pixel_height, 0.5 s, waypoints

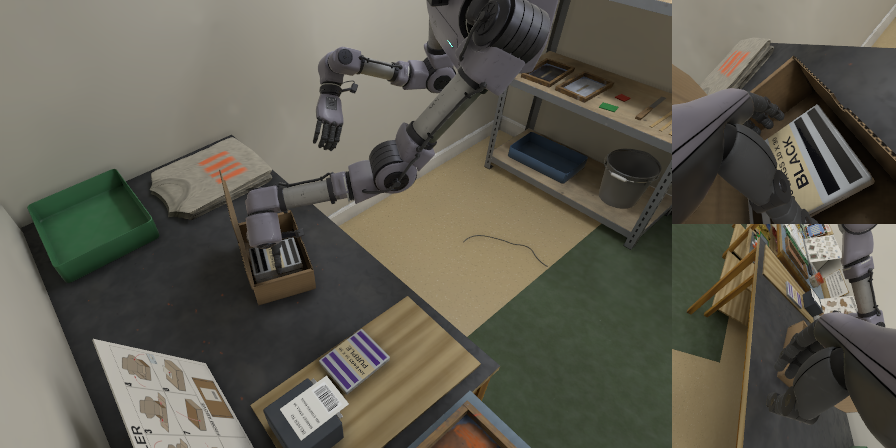R -71 806 1160, -31 94 -16, 22 -10 -97, 26, tips 15 26 124, 22 67 125, 5 67 125, -13 67 122, -32 68 109. L -222 929 833, 0 100 1, 30 1 -95, 96, tips 15 20 118, 27 -111 121, 5 -112 122, -17 -111 119, -40 -105 101. Base. Camera 978, -4 70 71, 100 6 0

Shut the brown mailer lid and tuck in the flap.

R327142172500500500501t500500500i500500501m500500500r500500500l500500500 L272246074500500500499t500498501i500500500m500500500r500500500l500499499 B500500500
